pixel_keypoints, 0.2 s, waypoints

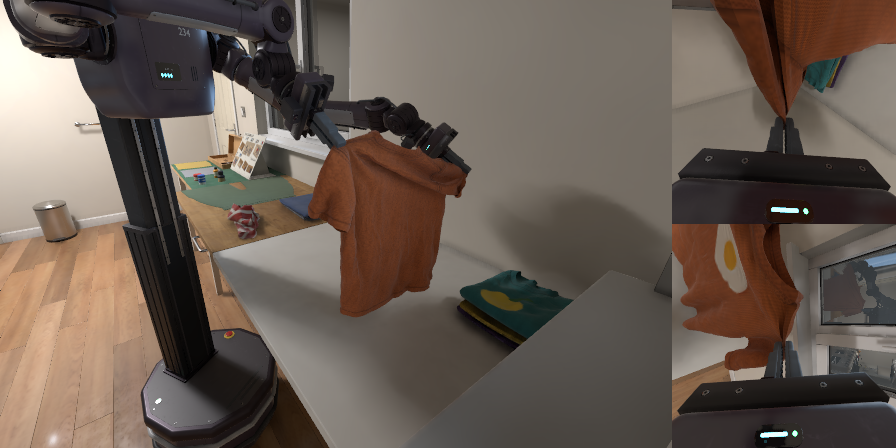R 1 -142 532, 58 77 -27, 33 -53 -78, 4. L 325 -135 768, 72 68 -15, -34 53 78, 3. Base. Camera 1305, -1 -92 -39

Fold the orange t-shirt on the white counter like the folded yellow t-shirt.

R462312499496387503502369495 L590375500622425504630413496 B500500500
